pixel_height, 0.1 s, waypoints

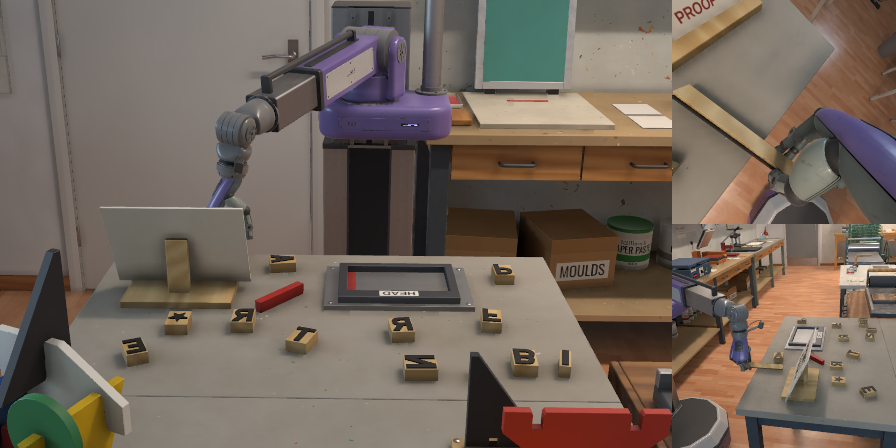R -199 649 1697, 50 87 -1, -87 50 -1, 18, tips 15 32 122, 23 65 123, 7 64 123, -8 29 65, -16 31 56. Base. Camera 673, 0 34 94, 100 0 0

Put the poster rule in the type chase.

R239237024500500474486t503522491i498488497m499488495r500500499l501500500 B500500500
